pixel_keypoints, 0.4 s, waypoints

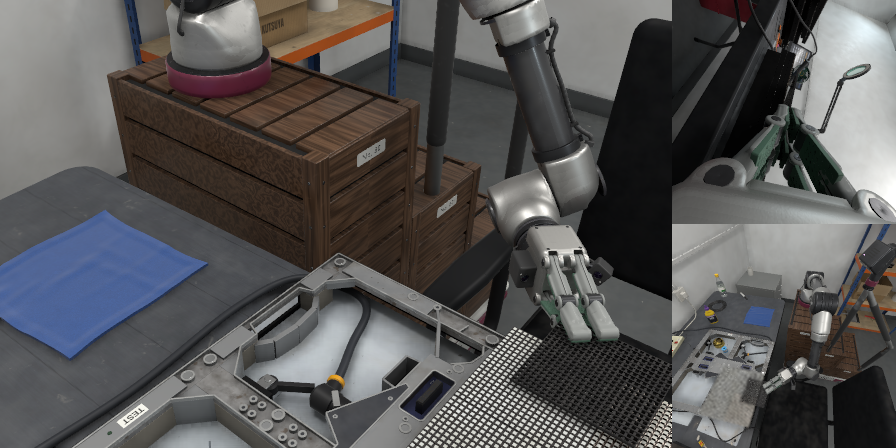R 272 117 730, 8 57 -82, 0 -82 -57, 2. Camera 1331, -1 -82 -57

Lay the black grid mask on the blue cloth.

R706510472742619467746600470
